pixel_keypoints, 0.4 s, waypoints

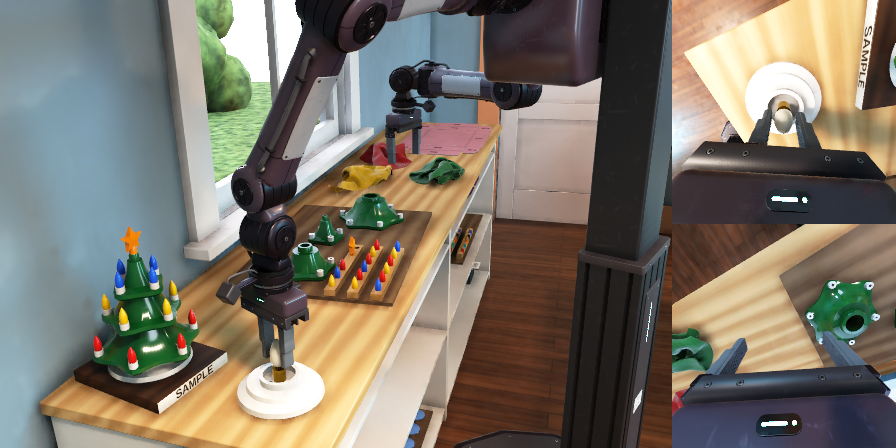R 191 -195 1809, 4 93 35, -64 30 -71, 110. L -93 208 1029, 4 93 36, -70 -23 67, 34. Base. Camera 626, -4 -94 -35

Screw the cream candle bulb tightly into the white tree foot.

R566332500579388500553403500 L436592500425694480458690520 B500500500
